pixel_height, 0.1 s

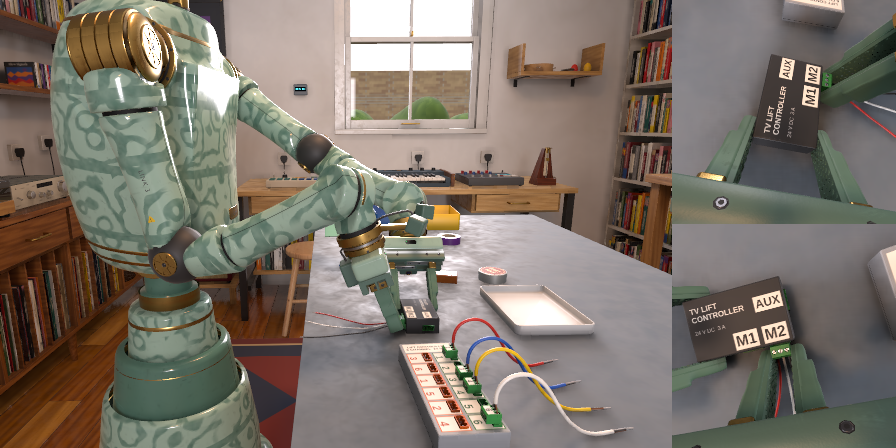R 86 291 638, 36 93 -1, -4 0 -100, 15. L 129 292 699, -1 70 -71, -100 1 3, 50. Camera 308, 0 21 98, 100 1 0

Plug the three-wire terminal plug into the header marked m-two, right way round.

R393319017500500499486 L411305015500503501490
